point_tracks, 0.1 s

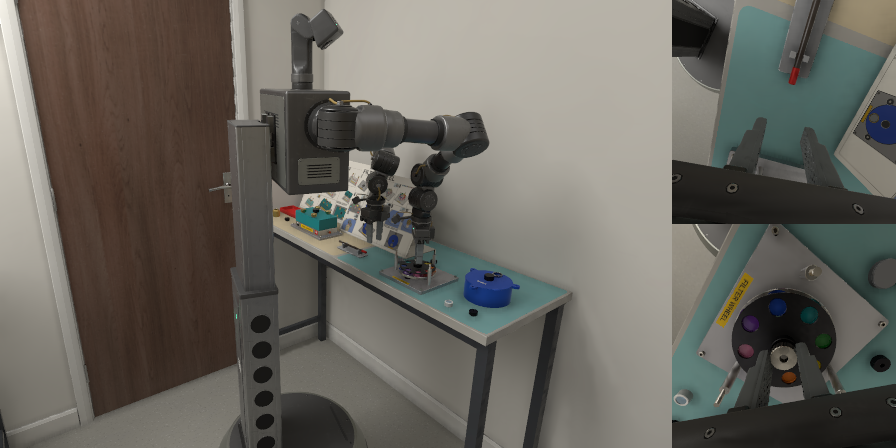R 281 117 1507, -1 96 30, 6 -29 95, 27. L 142 53 1640, -1 95 30, 74 -19 64, 39. Base. Camera 639, 1 -95 -30
0: (420.0, 223.7, 1.471)
1: (418.4, 260.0, 1.485)
2: (416.8, 254.9, 1.529)
10: (374.6, 205.9, 1.604)
11: (378.7, 235.5, 1.659)
12: (367.8, 238.9, 1.622)
base: (0.000, 0.000, 0.000)

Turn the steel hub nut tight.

0: (419.9, 223.8, 1.472)
1: (415.4, 259.0, 1.492)
2: (419.3, 255.8, 1.522)
10: (374.6, 205.9, 1.604)
11: (378.6, 235.5, 1.659)
12: (367.8, 238.9, 1.621)
